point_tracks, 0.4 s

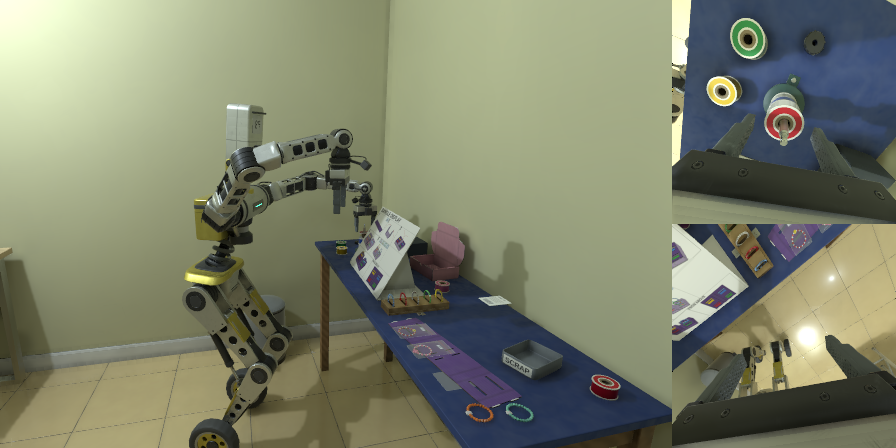R 12 -56 1231, -1 97 23, -15 22 -96, 110. L 145 24 1969, -2 97 23, 92 -7 38, 78. Base. Camera 589, 1 -97 -23
0: (339.3, 167.2, 1.204)
1: (341.5, 201.8, 1.294)
2: (335.6, 209.3, 1.168)
10: (364.4, 204.4, 1.941)
11: (372.2, 227.0, 1.988)
12: (354.9, 228.5, 1.950)
base: (0.000, 0.000, 0.000)

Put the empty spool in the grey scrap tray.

0: (339.3, 167.2, 1.204)
1: (341.5, 201.8, 1.294)
2: (335.6, 209.2, 1.169)
10: (363.9, 210.9, 1.949)
11: (371.8, 233.1, 1.995)
12: (354.5, 234.9, 1.958)
